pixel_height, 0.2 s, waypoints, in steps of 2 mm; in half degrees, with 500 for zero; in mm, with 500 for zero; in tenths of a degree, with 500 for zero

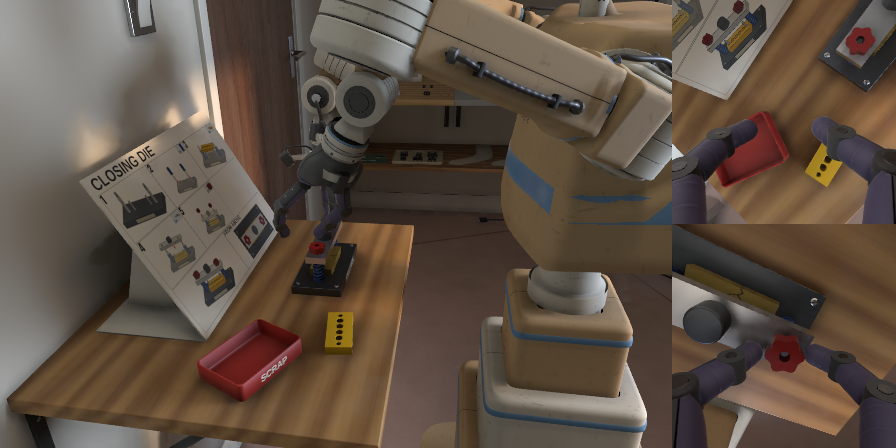R -28 432 956, 0 100 0, -18 0 98, 31, tips 0 -24 146, 0 23 146. L -63 351 729, -41 88 23, 84 27 47, 40, tips 0 29 146, 0 -28 147. Base. Camera 1301, -2 43 90, 100 4 0

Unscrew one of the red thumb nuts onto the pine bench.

R329214434501560500502t500500500i500502500 L302228476500500500499i500500500 B500500500
